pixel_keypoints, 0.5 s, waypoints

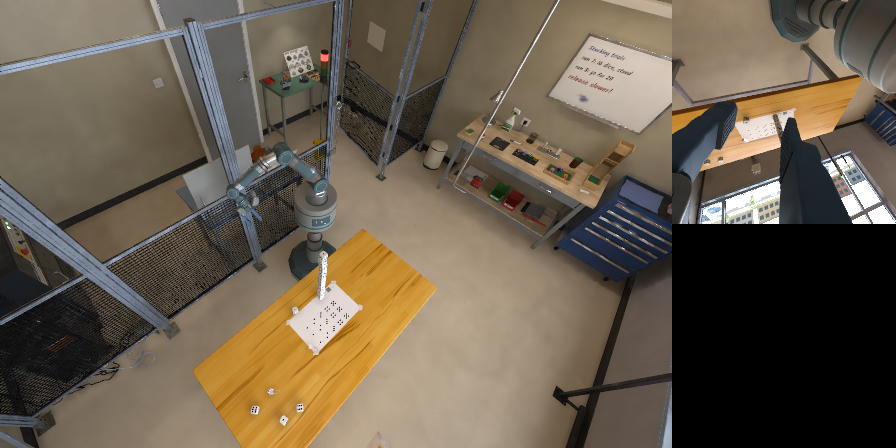R -499 -30 1818, 48 66 58, 82 -57 -2, 57. Base. Camera 1926, 8 -61 -79

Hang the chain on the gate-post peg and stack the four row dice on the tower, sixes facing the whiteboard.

R411472500418497500427487500 B577398549
